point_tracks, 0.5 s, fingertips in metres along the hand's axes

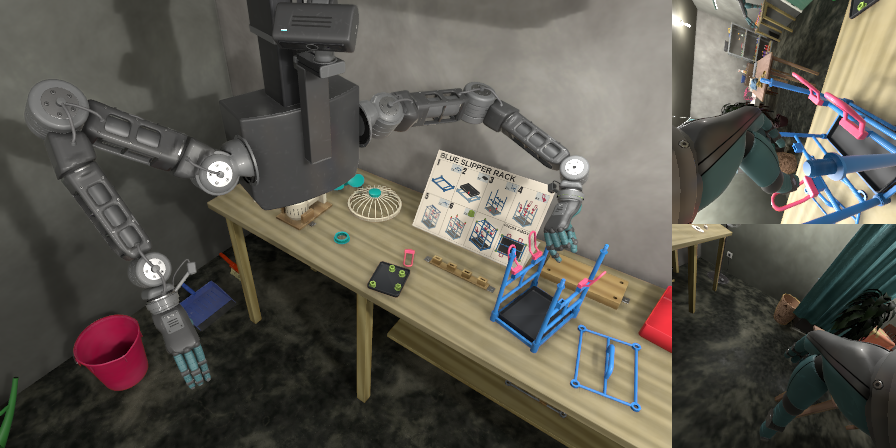R -311 295 967, 3 78 63, 54 52 -66, 96, tips 15 -12 123, 21 106 124, 4 106 125, -13 107 122. L 621 78 1183, 35 93 11, 84 -37 39, 31, tips 15 -15 124, 15 -79 125, 7 -44 74, -10 -40 66. Base. Camera 1078, -3 -78 -63
0: (180.2, 322.3, 0.891)
1: (185.8, 338.5, 1.005)
2: (203.1, 376.3, 0.929)
3 thumb: (0.015, -0.012, 0.123)
4 index: (0.021, 0.106, 0.124)
5 middle: (0.004, 0.106, 0.125)
6 ring: (-0.013, 0.107, 0.122)
10: (551.6, 210.5, 1.169)
11: (570.7, 248.2, 1.193)
12: (558.6, 255.6, 1.173)
13 thumb: (0.015, -0.015, 0.124)
14 index: (0.015, -0.079, 0.125)
15 middle: (0.007, -0.044, 0.074)
16 ring: (-0.010, -0.040, 0.066)
base: (0.000, 0.000, 0.000)

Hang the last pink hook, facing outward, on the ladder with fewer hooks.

0: (180.2, 322.3, 0.891)
1: (185.7, 338.5, 1.005)
2: (203.0, 376.3, 0.929)
10: (525.1, 188.5, 1.171)
11: (534.6, 227.7, 1.215)
12: (519.9, 232.8, 1.200)
